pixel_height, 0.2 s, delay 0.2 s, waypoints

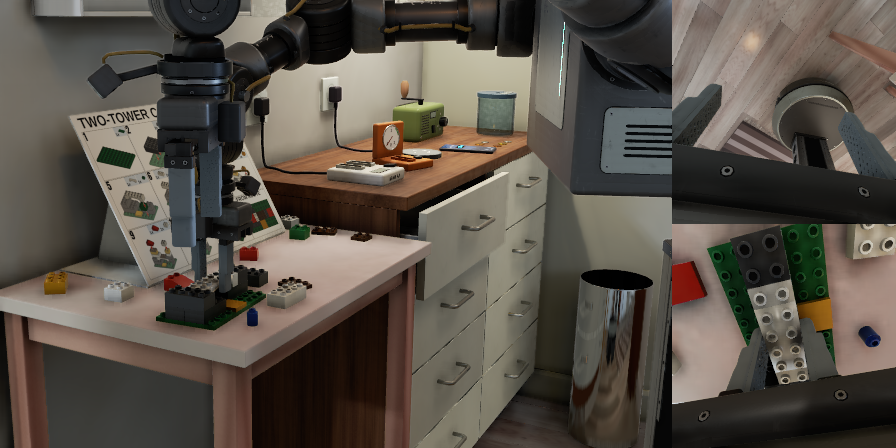R -177 399 1265, 0 100 0, 92 0 -38, 30. L -131 202 845, 0 100 0, 7 0 100, 110. Base. Camera 441, 0 24 97, 100 -1 0

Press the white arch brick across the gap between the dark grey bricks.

R212288030500500500470 L196218238500500500500 B500500501
